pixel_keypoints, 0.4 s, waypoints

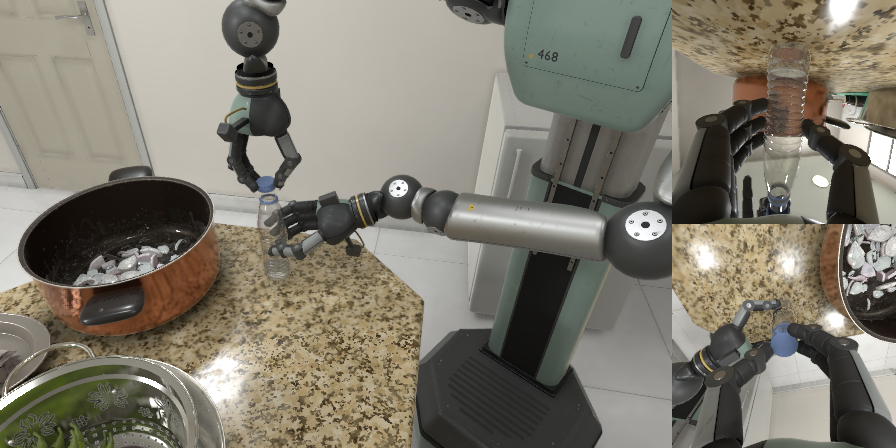R -113 -77 775, 1 81 59, -94 -20 29, 23, tips 0 -20 144, 23 13 146, 0 21 147, -23 79 145. L -104 28 849, -93 32 17, 5 59 -80, 37, tips 0 28 144, 23 -25 146, 0 -27 146, -23 -27 146. Camera 610, -2 -80 -59

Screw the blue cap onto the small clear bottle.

R424328503439433506423429500t500520491i500486494m500481493r500500500 L503490500441533507442512493t500483496i500510497m500512496r500512497
